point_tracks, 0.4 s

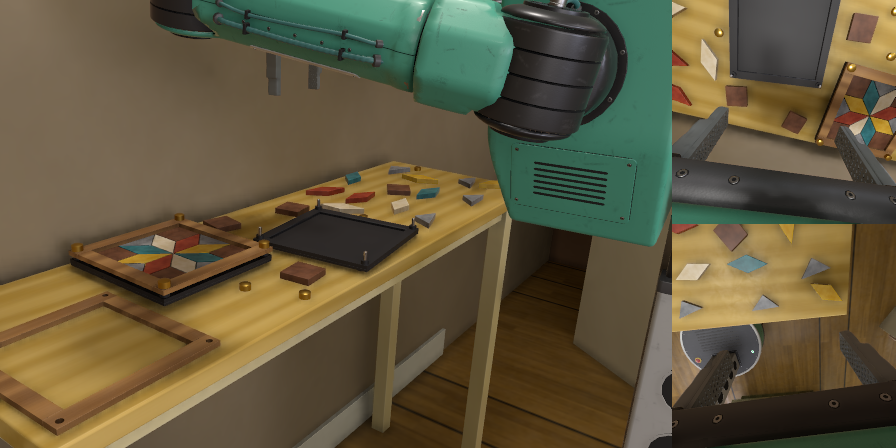R 342 -354 1427, -3 94 33, 53 -26 81, 110. L -72 -245 1131, -3 94 33, -53 26 -81, 110. Base. Camera 1280, 4 -94 -33
0: (494.6, 7.2, 1.387)
1: (478.4, 65.9, 1.374)
2: (497.9, 62.4, 1.479)
10: (295.1, 12.6, 1.092)
11: (271.8, 87.4, 1.078)
12: (314.5, 81.2, 1.183)
base: (0.000, 0.000, 0.000)

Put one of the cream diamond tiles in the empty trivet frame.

0: (499.2, 8.6, 1.394)
1: (482.6, 66.7, 1.379)
2: (501.7, 63.7, 1.485)
10: (302.0, 11.3, 1.097)
11: (278.2, 85.4, 1.082)
12: (320.2, 80.0, 1.188)
base: (-0.047, -0.067, -0.111)
